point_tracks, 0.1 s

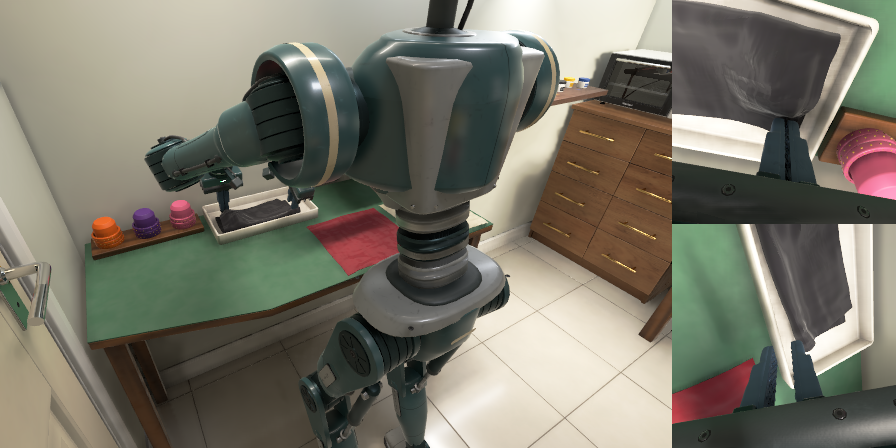R -126 -65 1075, -24 53 82, -43 -81 39, 16. L -335 -55 1103, -12 74 66, -86 26 -44, 2. Base. Camera 1374, 2 -83 -55
0: (298.5, 174.5, 0.977)
1: (294.4, 205.5, 1.068)
2: (289.6, 195.7, 1.082)
10: (219.4, 171.2, 1.024)
11: (219.3, 205.6, 1.098)
12: (226.6, 203.9, 1.108)
base: (0.000, 0.000, 0.000)

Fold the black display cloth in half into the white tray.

10: (219.1, 172.8, 1.029)
11: (218.9, 207.0, 1.103)
12: (226.5, 205.2, 1.113)
